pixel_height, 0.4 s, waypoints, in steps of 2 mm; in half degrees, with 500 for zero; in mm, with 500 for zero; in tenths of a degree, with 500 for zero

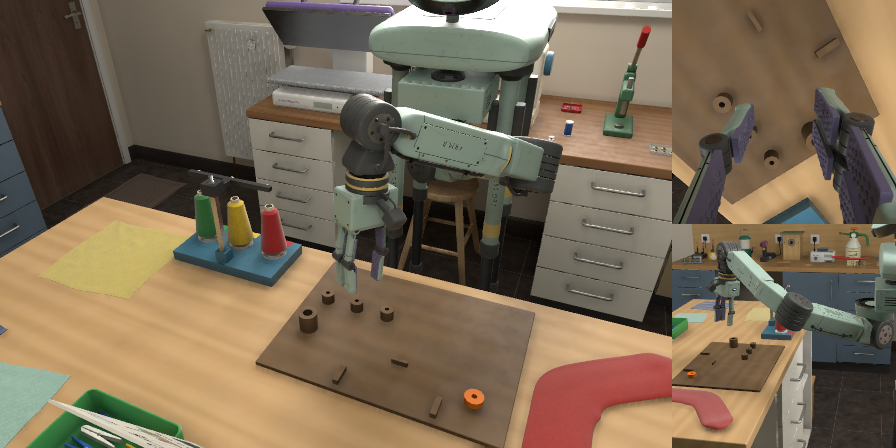R 23 519 680, -6 99 -11, -85 -11 -51, 46. Base. Camera 1576, -2 53 85, 100 3 0

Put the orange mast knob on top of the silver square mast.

R436333505510456498500 B500500500
